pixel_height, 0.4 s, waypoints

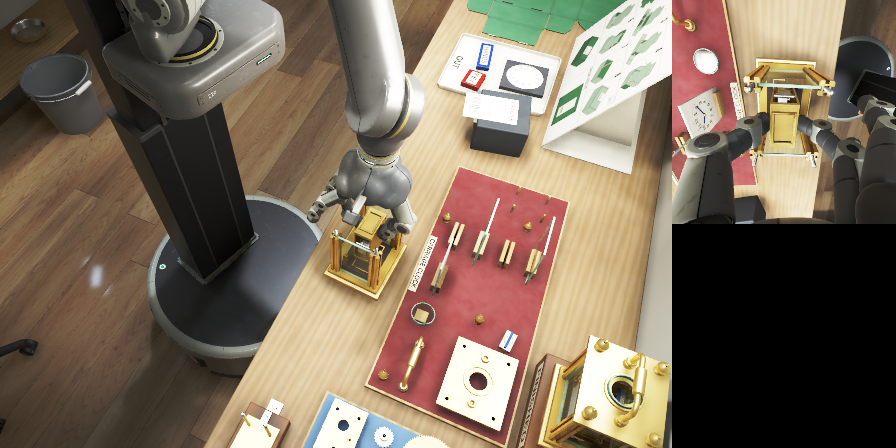R 52 747 505, -2 100 1, -88 -2 48, 25, tips 0 -26 175, 30 95 176, 0 22 178, -30 94 176. Base. Camera 885, -1 83 56, 100 1 0

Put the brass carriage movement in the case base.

R369229117499501499485t500524491i500500500m500465483r500500500 B500500500
